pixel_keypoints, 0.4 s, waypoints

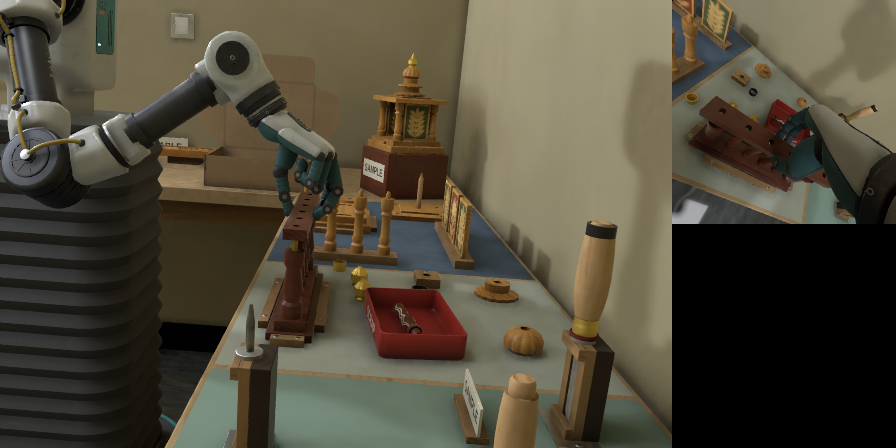R -43 -23 899, -6 98 21, 100 7 -3, 25, tips 15 25 124, 24 64 125, 6 64 125, -10 43 56, -22 42 51. Base. Camera 1117, 7 -97 -23

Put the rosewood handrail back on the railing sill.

R473353501459478500480480501t503522494i498489497m500491497r500500500l500500501 B500500500
